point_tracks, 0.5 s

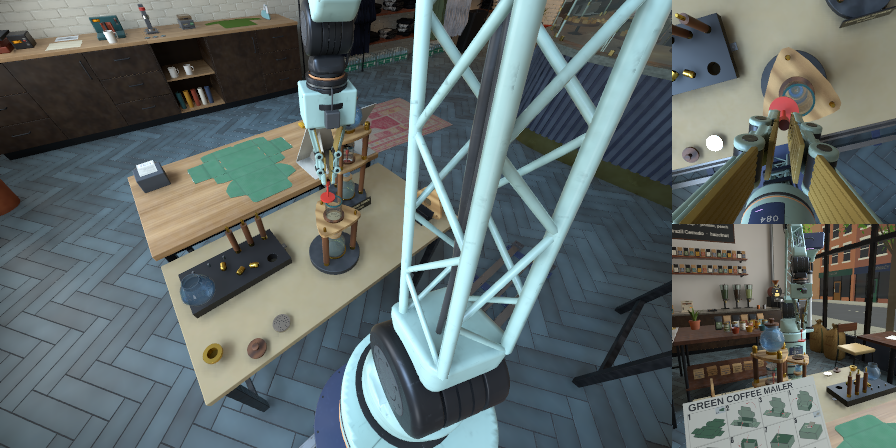R -24 -142 718, -2 67 74, 97 -17 18, 12. Base. Camera 1581, 0 -66 -75
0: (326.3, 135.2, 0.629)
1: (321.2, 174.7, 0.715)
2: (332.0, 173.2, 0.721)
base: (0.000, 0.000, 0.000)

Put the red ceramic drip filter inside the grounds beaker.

0: (332.2, 138.6, 0.653)
1: (329.4, 175.8, 0.742)
2: (335.9, 174.8, 0.745)
